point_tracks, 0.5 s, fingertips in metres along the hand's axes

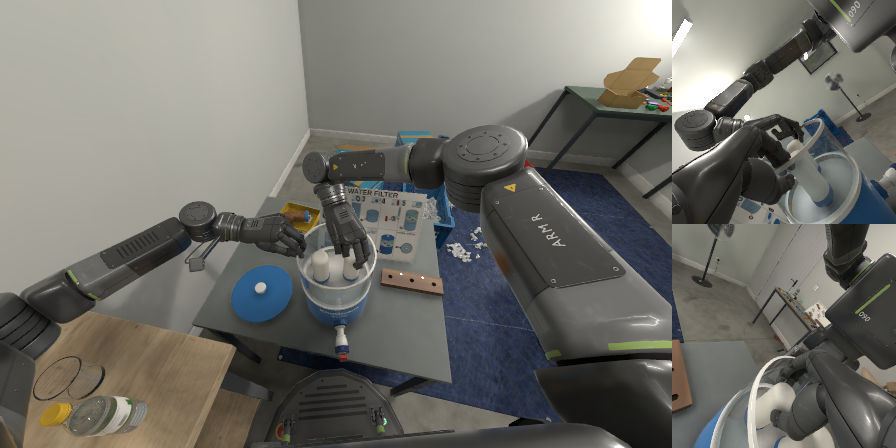R 44 76 550, 9 79 61, 41 53 -74, 34, tips 12 22 124, 25 68 125, 6 72 126, -10 43 56, -22 42 51. L -92 68 539, 64 53 57, -77 39 50, 1, tips 14 -37 124, 24 -53 125, 6 -53 125, -10 -43 56, -22 -42 51. Base. Head -4 46. Camera 699, 0 -66 -75
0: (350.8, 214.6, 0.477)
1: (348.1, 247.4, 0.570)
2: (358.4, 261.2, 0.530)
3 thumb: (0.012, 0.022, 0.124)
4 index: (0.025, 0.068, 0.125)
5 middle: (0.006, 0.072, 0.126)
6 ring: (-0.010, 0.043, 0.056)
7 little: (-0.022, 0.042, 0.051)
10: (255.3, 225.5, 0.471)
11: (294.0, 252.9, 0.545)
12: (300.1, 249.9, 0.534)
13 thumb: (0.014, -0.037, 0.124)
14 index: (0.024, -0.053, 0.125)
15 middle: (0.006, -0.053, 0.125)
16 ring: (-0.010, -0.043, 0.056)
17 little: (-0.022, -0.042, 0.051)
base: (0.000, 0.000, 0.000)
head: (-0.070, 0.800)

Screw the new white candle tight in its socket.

0: (355.1, 214.3, 0.477)
1: (352.1, 249.2, 0.564)
2: (353.9, 259.8, 0.536)
3 thumb: (0.024, 0.065, 0.105)
4 index: (0.021, 0.043, 0.116)
5 middle: (0.005, 0.046, 0.115)
10: (255.7, 225.7, 0.471)
11: (294.7, 252.9, 0.544)
12: (300.4, 250.1, 0.534)
13 thumb: (0.017, -0.053, 0.119)
14 index: (0.022, -0.047, 0.124)
15 middle: (0.005, -0.047, 0.122)
